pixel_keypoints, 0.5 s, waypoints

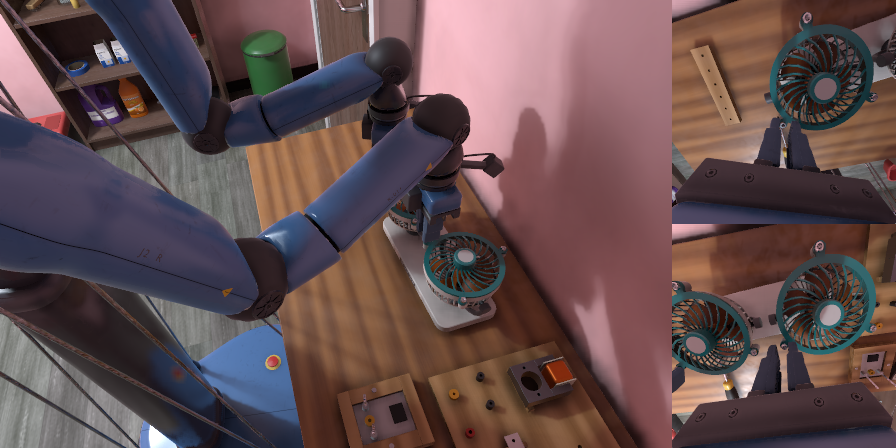R 156 9 769, 8 64 76, 28 72 -63, 14. L 101 -111 882, 8 64 77, -18 76 -62, 14. Base. Camera 768, -8 -64 -76

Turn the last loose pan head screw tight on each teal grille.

R596435506585500505596521506 L551339501550423500550405501 B500500500
